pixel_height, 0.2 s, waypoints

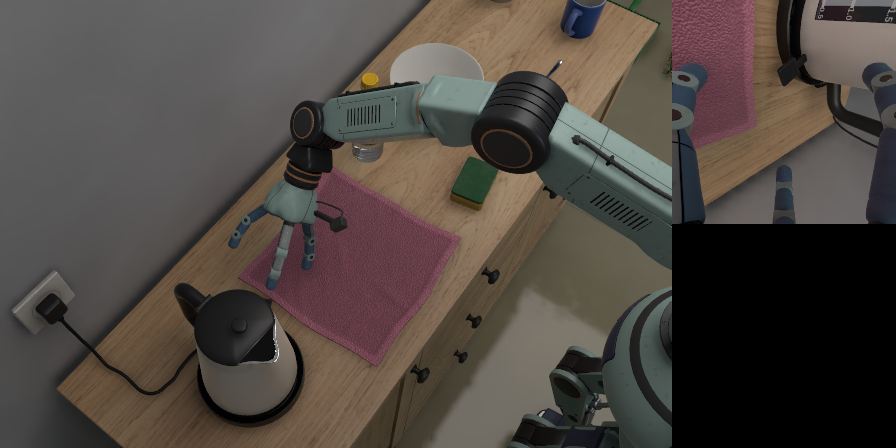R -131 1098 577, -35 72 -59, -76 -59 -28, 138, tips 0 -76 149, 67 39 148, -67 39 148. Camera 1192, -2 86 51, 100 2 0

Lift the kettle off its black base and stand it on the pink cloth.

R271260094500500500504t500495498i504502499m496502499
